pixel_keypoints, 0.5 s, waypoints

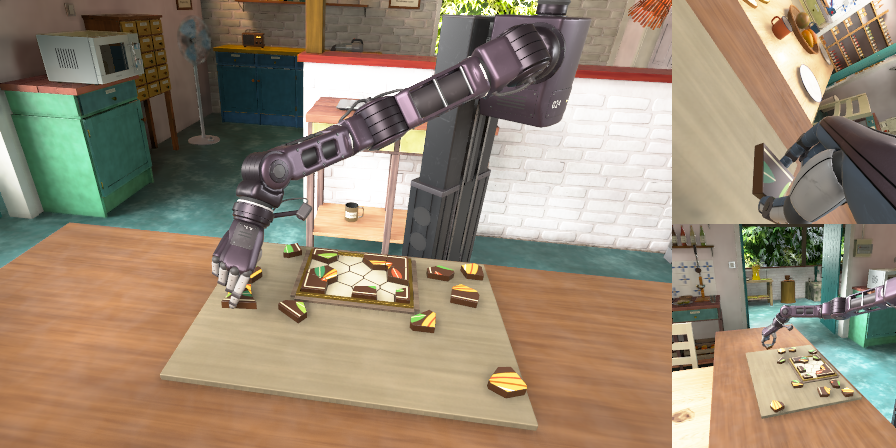R -157 111 652, -29 83 47, -7 48 -88, 20, tips 13 17 104, 12 61 105, 5 38 53, -8 34 48, -18 34 43. Base. Camera 497, 4 -88 -48

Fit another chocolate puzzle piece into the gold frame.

R414461455401554450397568469t501512498i501488498m500500500r499501499l500501499 B500500500
